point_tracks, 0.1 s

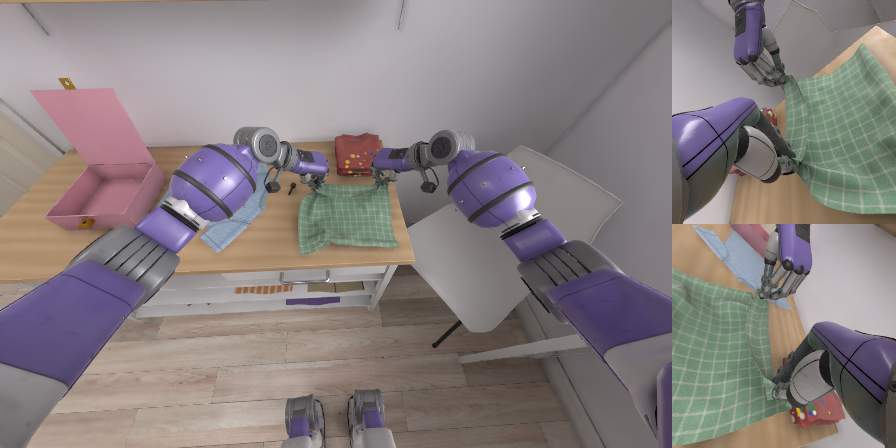R 128 -124 647, -3 32 95, -89 -44 13, 0, tips 15 37 125, 21 49 125, 6 52 126, -12 48 122. L -57 -113 639, -2 32 95, -94 30 -13, 0, tips 15 -41 123, 22 -51 126, 5 -48 124, -13 -47 122. Base. Head -5 55. Camera 1308, 0 -57 -82
0: (389.9, 154.5, 0.534)
1: (382.4, 181.4, 0.646)
2: (376.1, 178.5, 0.649)
3: (0.015, 0.037, 0.125)
4: (0.021, 0.049, 0.125)
5: (0.006, 0.052, 0.126)
6: (-0.012, 0.048, 0.122)
10: (311.7, 158.3, 0.525)
11: (311.6, 184.4, 0.637)
12: (318.3, 182.4, 0.640)
13: (0.015, -0.041, 0.123)
14: (0.022, -0.051, 0.126)
15: (0.005, -0.048, 0.124)
16: (-0.013, -0.047, 0.122)
base: (0.000, 0.000, 0.000)
head: (-0.086, 0.961)

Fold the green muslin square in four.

0: (388.2, 155.2, 0.548)
1: (381.1, 180.3, 0.662)
2: (374.9, 177.4, 0.664)
3: (0.021, 0.080, 0.100)
4: (0.018, 0.023, 0.110)
5: (0.005, 0.037, 0.118)
10: (311.8, 158.9, 0.540)
11: (311.7, 183.1, 0.653)
12: (318.2, 181.1, 0.656)
13: (0.021, -0.079, 0.100)
14: (0.018, -0.024, 0.112)
15: (0.005, -0.038, 0.118)
16: (-0.012, -0.048, 0.122)
